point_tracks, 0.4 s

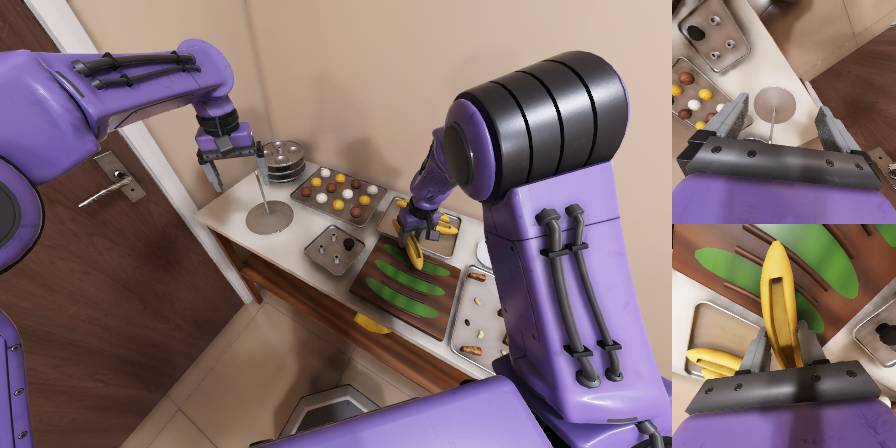R 216 48 666, 0 66 75, -98 16 -14, 39. L -214 -98 517, 0 67 74, -98 16 -15, 94. Base. Camera 591, 0 -67 -74
0: (419.8, 210.6, 0.576)
1: (417.8, 237.6, 0.670)
2: (399.1, 241.0, 0.662)
10: (222.0, 128.9, 0.428)
11: (215.2, 183.7, 0.509)
12: (266.9, 176.9, 0.526)
base: (0.000, 0.000, 0.000)

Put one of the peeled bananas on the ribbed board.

0: (417.8, 226.3, 0.541)
1: (416.2, 259.5, 0.619)
2: (396.2, 250.2, 0.640)
10: (222.1, 128.8, 0.428)
11: (215.3, 183.6, 0.509)
12: (267.0, 176.8, 0.526)
